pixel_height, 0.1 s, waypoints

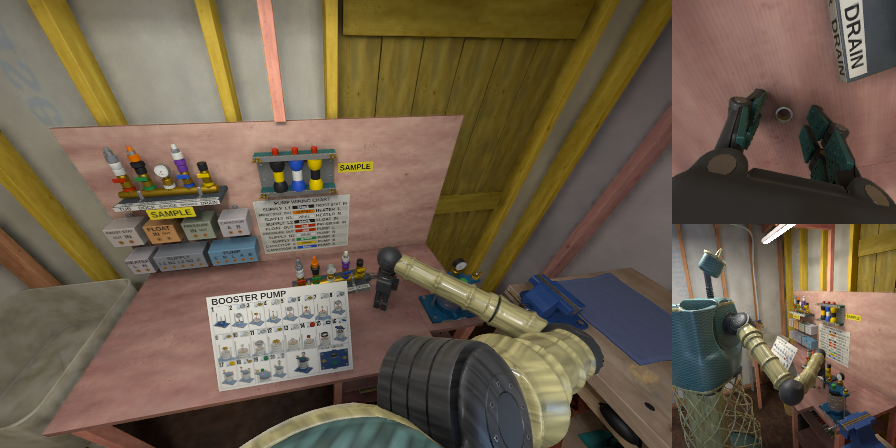R 190 791 574, 0 100 -1, 39 1 92, 56. Base. Head -49 35. Camera 823, 0 58 81, 100 0 0

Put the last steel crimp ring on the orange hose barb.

R381299023500501500500 B500500500 E504500
